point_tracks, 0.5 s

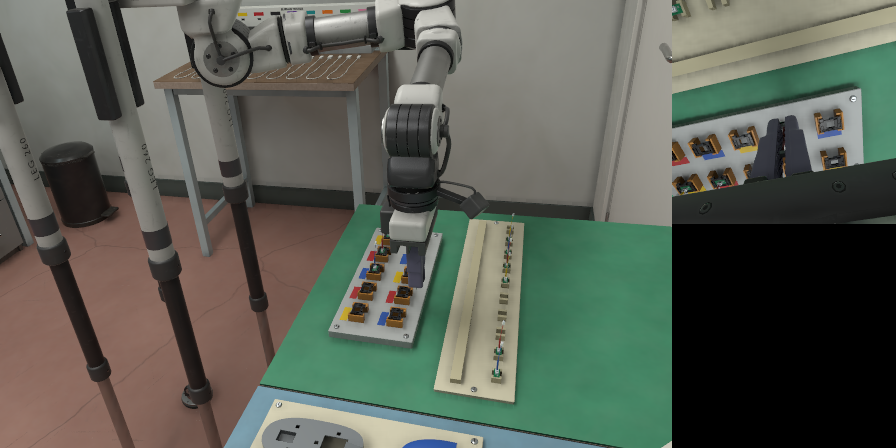R 117 76 833, 9 86 50, -29 50 -82, 5. Base. Camera 1346, -8 -86 -50
0: (413.3, 202.1, 0.773)
1: (417.1, 270.4, 0.843)
2: (414.1, 280.3, 0.822)
base: (0.000, 0.000, 0.000)

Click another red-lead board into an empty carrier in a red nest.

0: (361.9, 199.2, 0.798)
1: (368.6, 266.5, 0.866)
2: (365.3, 274.1, 0.850)
